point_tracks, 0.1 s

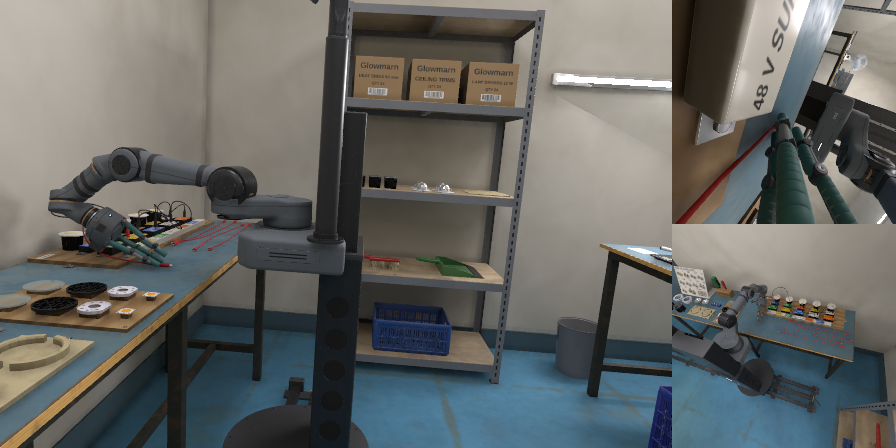R -508 99 1340, 83 54 13, 24 -55 80, 24. Base. Camera 1124, 6 -99 -16
0: (120.5, 235.1, 1.324)
1: (153.5, 262.4, 1.322)
2: (161.8, 253.0, 1.357)
base: (0.000, 0.000, 0.000)

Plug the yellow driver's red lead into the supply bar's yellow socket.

0: (120.4, 237.0, 1.325)
1: (153.1, 264.6, 1.323)
2: (161.5, 255.1, 1.358)
